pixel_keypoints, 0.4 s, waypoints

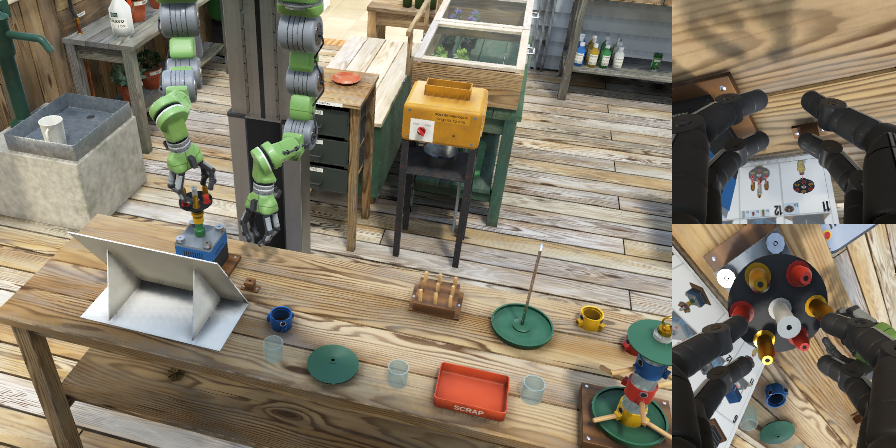R -387 -93 1812, 13 73 67, 71 -54 45, 53, tips 18 -34 147, 18 35 147, -18 35 146, -18 -35 147. L -230 41 1949, -13 90 41, 85 31 -42, 24, tips 18 20 147, 18 -20 146, -18 -20 146, -18 20 147. Base. Camera 1270, 1 -81 -58

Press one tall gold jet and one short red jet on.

R350397501349460499373437502t500491502i500498502m500500500r500500500 L426465499427523500418518498t500500500i500500500m500500500r500500500 B500500500
